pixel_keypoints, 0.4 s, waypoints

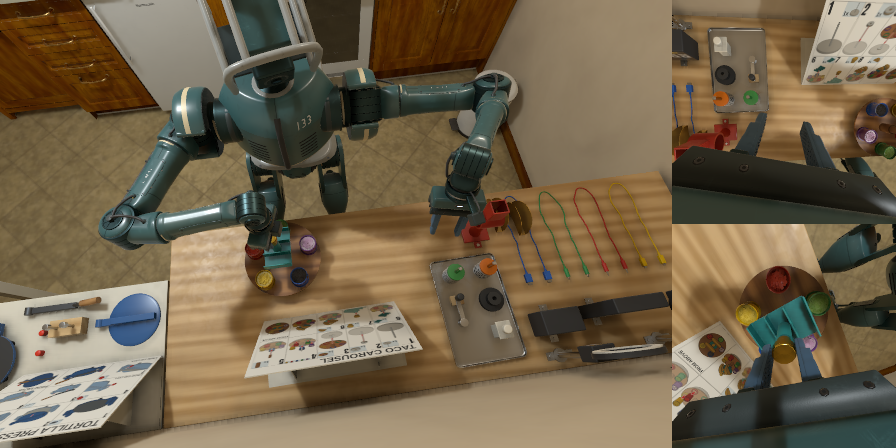R -180 41 939, 2 36 93, 14 -93 35, 31. L 265 13 824, -1 65 76, -100 -8 6, 48. Base. Camera 1920, -2 -36 -93

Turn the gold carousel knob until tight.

R424498500430531502437511497 L621454500 B500500500
